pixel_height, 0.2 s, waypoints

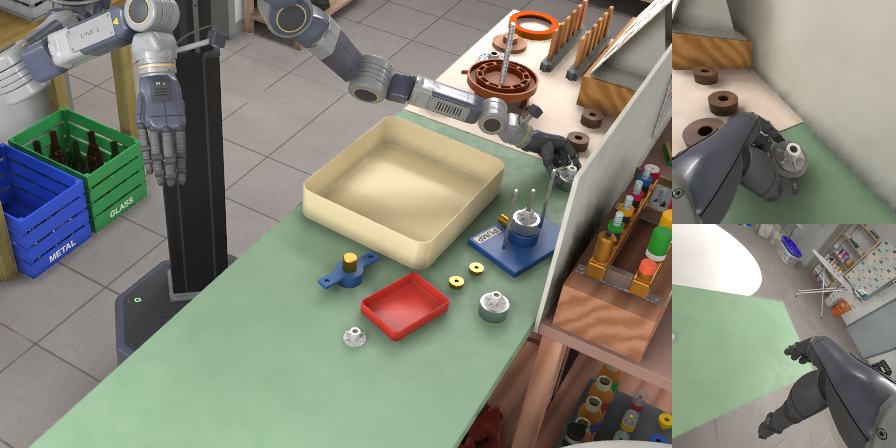R -230 874 1222, 0 100 0, 21 0 -98, 96, tips 15 -12 123, 21 106 124, 4 106 125, -13 107 122, -28 104 102. L 615 1243 1722, 49 64 -59, -77 0 -64, 34, tips 14 -13 124, 14 -79 125, 6 -45 63, -10 -43 55, -22 -42 51. Base. Camera 1268, 3 64 77, 100 -5 0

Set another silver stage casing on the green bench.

R174156394t500500500 L568175025500500501501t500502500i500498500m500501501r500500500l501500500 B500500500
